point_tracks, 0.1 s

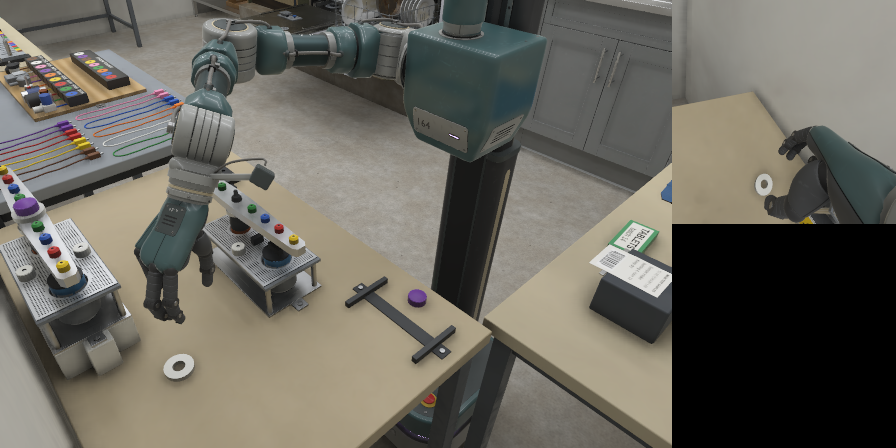R -204 100 696, 1 79 61, -43 56 -71, 57, tips 15 10 125, 24 82 126, 7 83 125, -10 40 66, -21 39 60. Base. Camera 1458, -1 -80 -60
0: (171.0, 227.2, 0.623)
1: (206.3, 277.0, 0.724)
2: (171.0, 313.4, 0.669)
3: (0.015, 0.010, 0.125)
4: (0.024, 0.082, 0.126)
5: (0.007, 0.083, 0.125)
6: (-0.010, 0.040, 0.066)
7: (-0.021, 0.039, 0.060)
base: (0.000, 0.000, 0.000)

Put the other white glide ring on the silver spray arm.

0: (152.6, 256.4, 0.648)
1: (187.8, 300.9, 0.749)
2: (154.2, 338.3, 0.693)
4: (0.024, 0.083, 0.126)
